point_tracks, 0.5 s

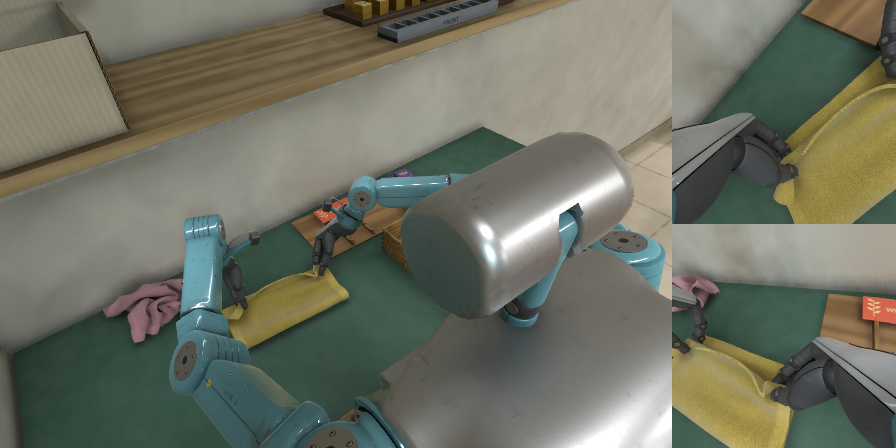R -39 111 1016, -23 97 -7, -44 -4 90, 1, tips 14 39 124, 21 55 126, 4 54 125. L -216 181 954, 34 92 20, 36 7 -93, 4, tips 15 -37 124, 22 -56 125, 4 -56 125. Base. Camera 794, -6 -75 -66
0: (330.4, 221.0, 1.025)
1: (320.8, 268.6, 1.007)
2: (317.4, 267.5, 1.026)
3: (0.014, 0.039, 0.124)
4: (0.021, 0.055, 0.126)
5: (0.004, 0.054, 0.125)
10: (221.5, 254.5, 0.930)
11: (242.9, 302.3, 0.943)
12: (241.4, 299.7, 0.966)
13: (0.015, -0.037, 0.124)
14: (0.022, -0.056, 0.125)
15: (0.004, -0.056, 0.125)
base: (0.000, 0.000, 0.000)

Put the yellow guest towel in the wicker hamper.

0: (329.5, 219.1, 1.026)
1: (321.1, 267.1, 1.002)
2: (314.7, 264.8, 1.037)
3: (0.015, 0.030, 0.125)
4: (0.022, 0.063, 0.125)
5: (0.004, 0.063, 0.125)
10: (220.6, 252.2, 0.931)
11: (242.4, 300.8, 0.939)
12: (239.8, 296.2, 0.977)
13: (0.015, -0.030, 0.124)
14: (0.021, -0.064, 0.126)
15: (0.004, -0.064, 0.125)
